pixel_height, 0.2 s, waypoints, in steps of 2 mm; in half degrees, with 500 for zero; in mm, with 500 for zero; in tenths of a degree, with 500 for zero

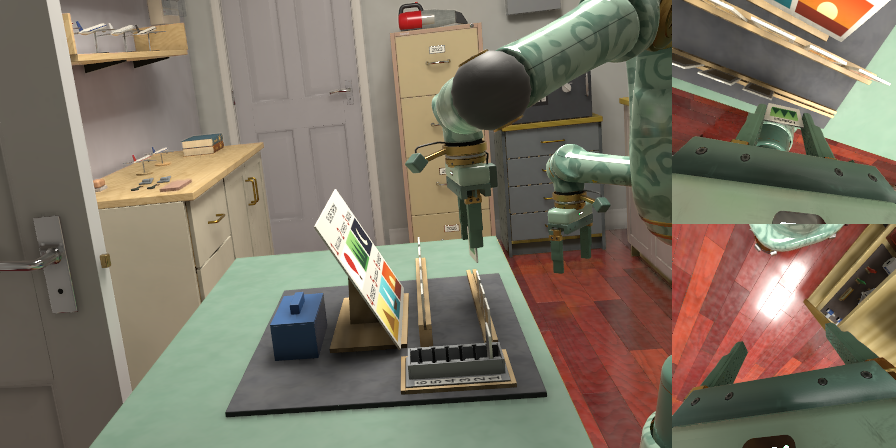R 461 502 1605, 0 100 0, -71 0 -71, 110. L 185 317 1202, 0 100 0, -6 0 100, 49. Base. Camera 1271, -3 22 97, 99 11 0

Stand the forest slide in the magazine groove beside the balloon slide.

R572259385500500500500 L471238480500457497497 B500500500
